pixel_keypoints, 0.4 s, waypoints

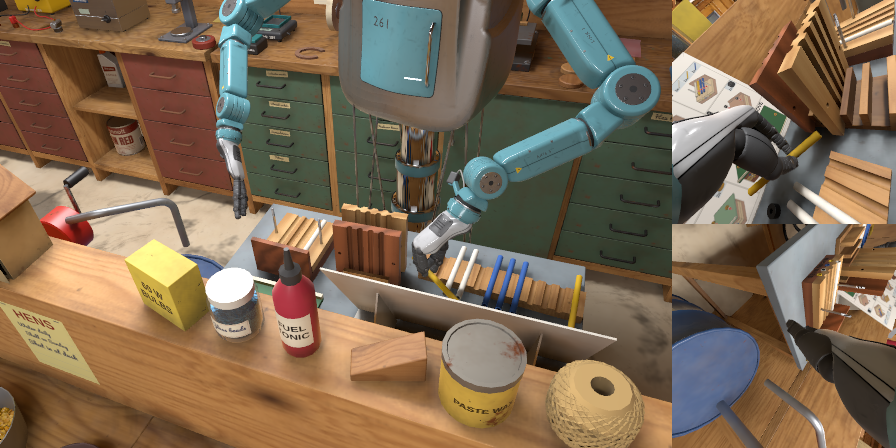R -311 -74 1304, -66 74 12, 67 65 -36, 28, tips 55 104 74, 27 143 97, 4 150 106. L 190 93 1057, 7 77 64, 87 -36 34, 0, tips 16 -36 124, 17 -56 125, 7 -45 63. Base. Camera 835, -6 -76 -64

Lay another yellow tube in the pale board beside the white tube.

R406401500372447499381463501t500500500i500500500m500503496 L593422435596495441585503439t501490497i501511496m500500500 B500500500
